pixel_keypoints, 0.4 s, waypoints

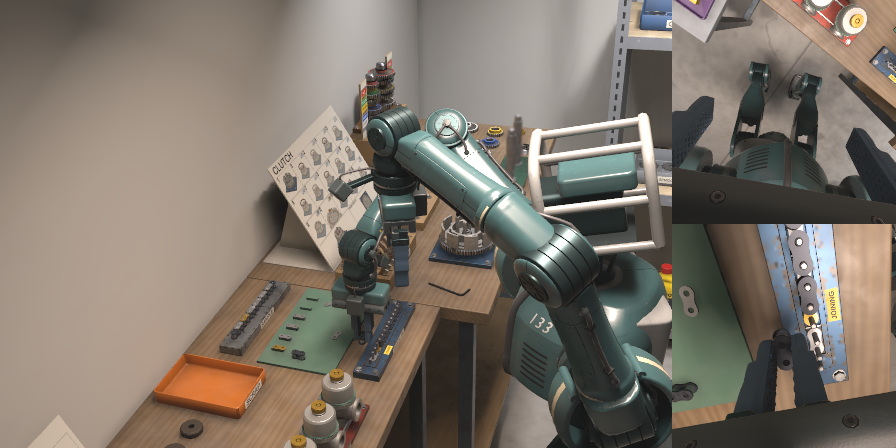R 56 229 1825, 6 87 49, 94 12 -33, 14. L 94 51 1347, 6 87 48, -4 -48 88, 110. Base. Camera 1140, -6 -87 -48

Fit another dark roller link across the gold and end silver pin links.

R534594496531665495541667497 L558444500 B500500500
